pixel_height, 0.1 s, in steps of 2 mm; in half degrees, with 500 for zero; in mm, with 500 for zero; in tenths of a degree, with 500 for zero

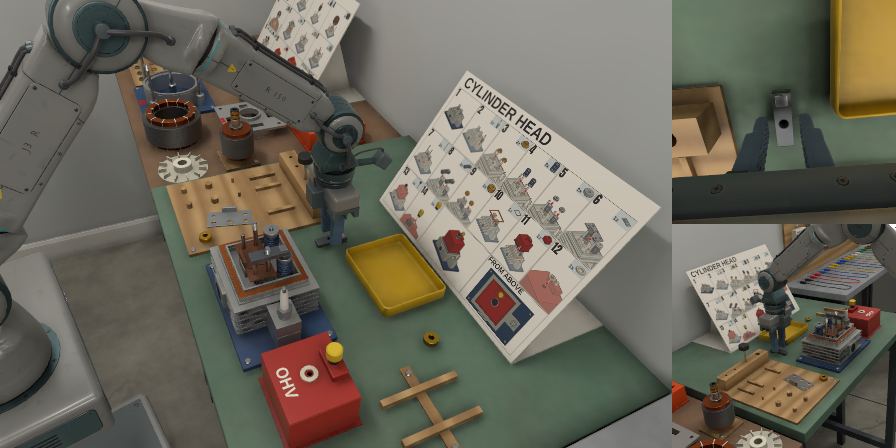R 24 626 693, 1 100 0, 41 0 -91, 29. Base. Camera 1454, 3 66 75, 100 -5 0

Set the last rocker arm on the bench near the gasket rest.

R326220434500500500500 B500500500
